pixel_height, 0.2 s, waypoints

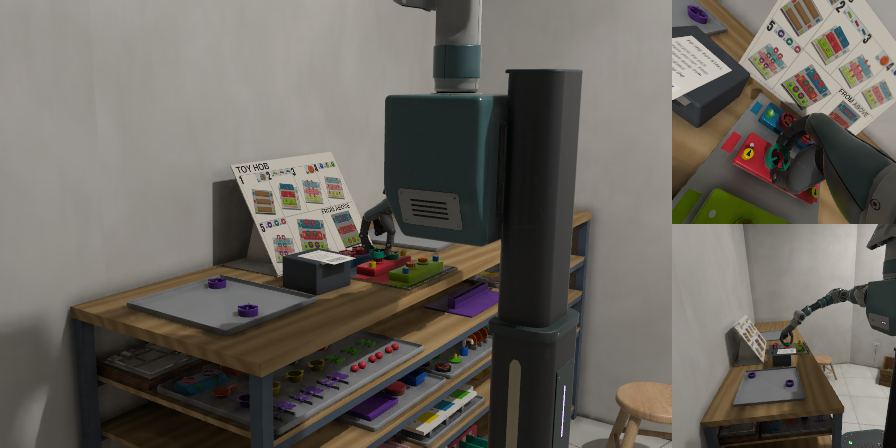R 104 421 1794, 1 100 0, -81 1 59, 34, tips 15 21 124, 25 70 126, 6 70 125, -10 43 56, -22 42 51. Base. Camera 484, 0 20 98, 100 0 0

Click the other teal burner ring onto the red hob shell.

R377248061500500500485t502519496i498489498m500492498r500500500l500500500 B500500500
